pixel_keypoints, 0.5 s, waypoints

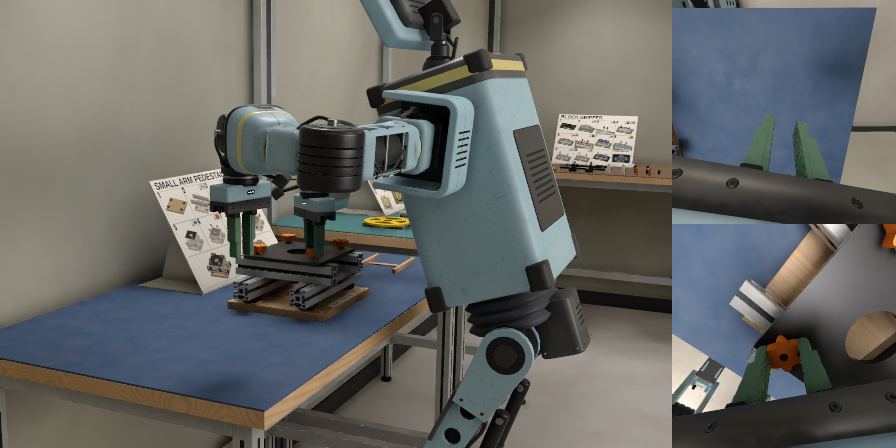R -48 58 1858, 0 99 17, -48 -15 86, 30. L -170 46 1522, -1 98 17, -62 13 -77, 22. Base. Camera 525, 1 -98 -17

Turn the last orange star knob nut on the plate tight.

R477459500475540508480537493 L405438500 B500500500
